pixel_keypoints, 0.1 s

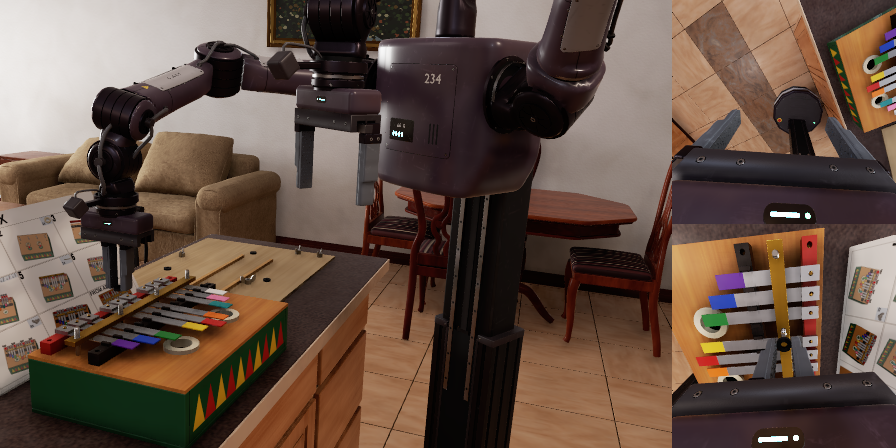R -367 97 1042, -5 97 24, -95 -12 30, 18. L -4 -47 770, -5 97 24, -63 -21 75, 110. Base. Camera 548, 5 -97 -24

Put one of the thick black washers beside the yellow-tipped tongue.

R282484501289589503279586498 L501297500466431500530457500 B500500500
